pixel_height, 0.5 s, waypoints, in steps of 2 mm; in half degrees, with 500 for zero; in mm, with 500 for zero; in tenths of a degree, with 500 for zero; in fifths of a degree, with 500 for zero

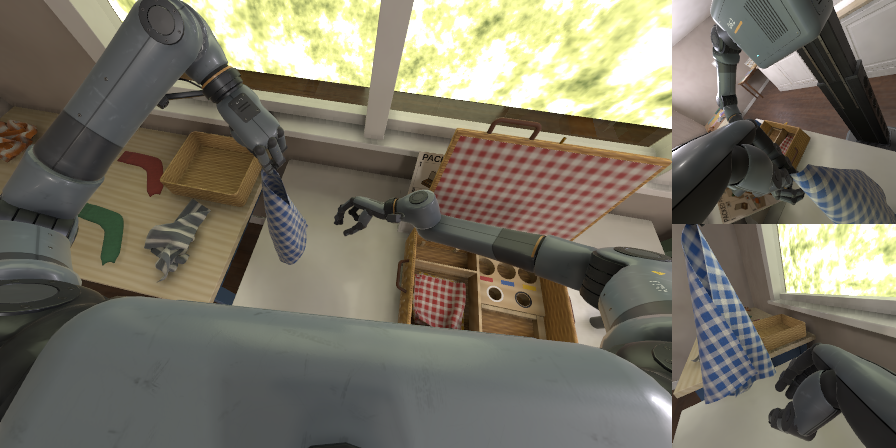R 22 634 318, -61 70 -36, -53 -3 85, 23, tips 17 27 124, 25 66 125, 6 67 125, -13 40 67. L -132 387 328, 10 99 4, -74 5 67, 0, tips 16 -45 123, 24 -52 125, 6 -45 122, -14 -43 56. Base. Head 6 63. Camera 1600, 0 89 46, 100 0 0

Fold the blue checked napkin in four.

R334225483488491513499t500501500i500499500m500500500r500500500 L266167610500506500500t507467482i498521490m500512492r500500500 B500500500 E496499
